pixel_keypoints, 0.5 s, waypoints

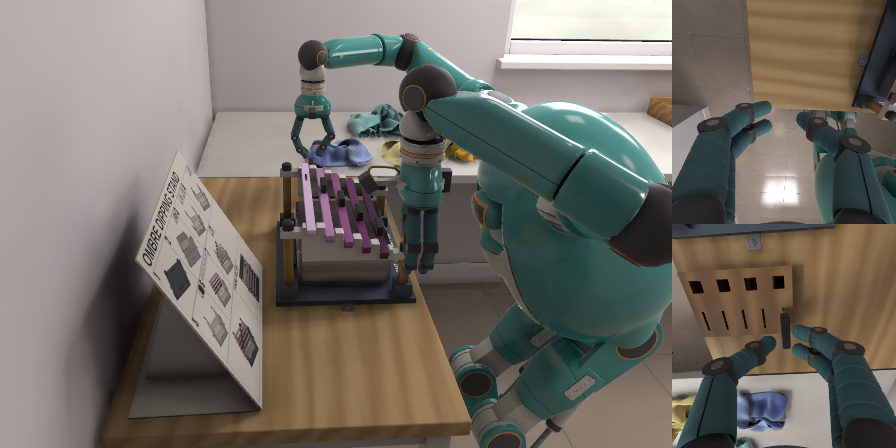R -60 -185 1522, -3 90 44, -100 1 -9, 17, tips 0 -17 145, 12 17 147, -12 16 147. L 110 46 863, -2 90 44, -8 -44 89, 27, tips 0 23 146, 12 -22 147, -12 -21 146. Base. Camera 648, 3 -90 -44

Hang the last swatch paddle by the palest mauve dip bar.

R475336506484403507466403506t500500500i500500499m500499500 L582430500572534502578560497t500500500i500500500m500500500 B500500500
